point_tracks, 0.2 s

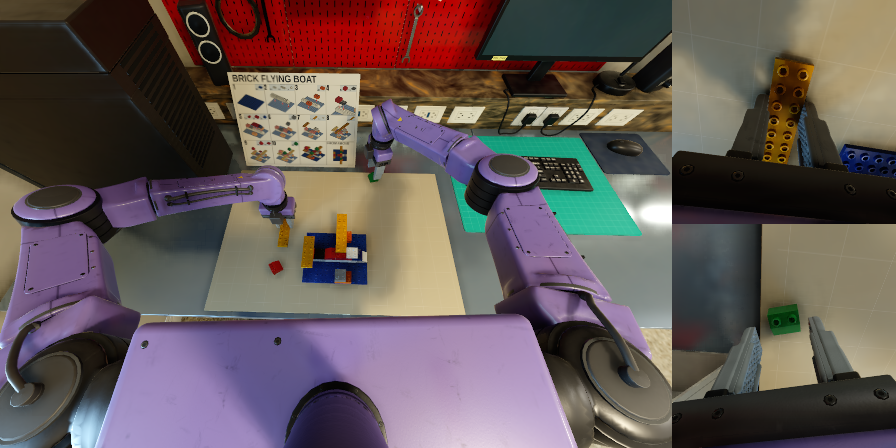R 137 -191 796, 0 45 89, 25 86 -44, 48. L -167 -4 740, 0 45 89, 100 2 -1, 31. Base. Head -1 63. Camera 684, 0 -45 -89
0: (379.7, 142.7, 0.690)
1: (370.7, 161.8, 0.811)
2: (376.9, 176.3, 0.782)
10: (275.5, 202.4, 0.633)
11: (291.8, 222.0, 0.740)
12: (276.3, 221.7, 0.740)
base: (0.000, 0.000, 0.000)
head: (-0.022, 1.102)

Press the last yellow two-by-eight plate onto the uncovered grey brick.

10: (273.5, 197.7, 0.609)
11: (285.8, 218.6, 0.716)
12: (279.5, 218.4, 0.716)
head: (-0.022, 1.100)
